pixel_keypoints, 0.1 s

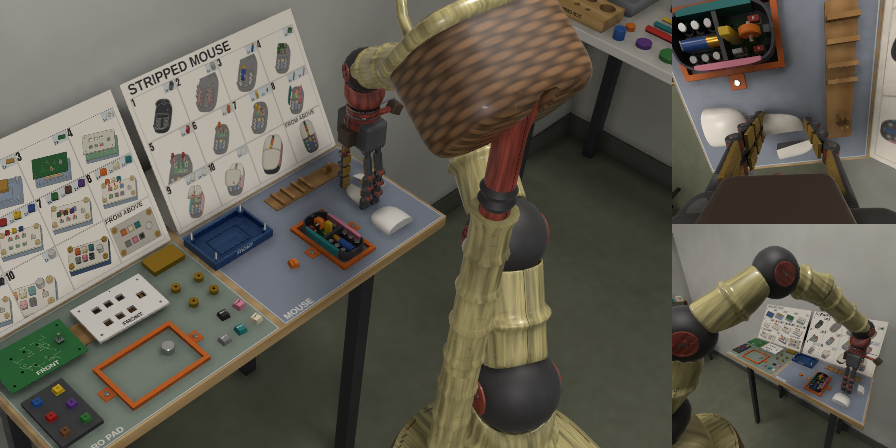R 42 -71 2035, -4 75 66, -64 -53 56, 62. Base. Camera 1327, 6 -74 -67

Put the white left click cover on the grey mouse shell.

R524368498532456499508427497 B500500500
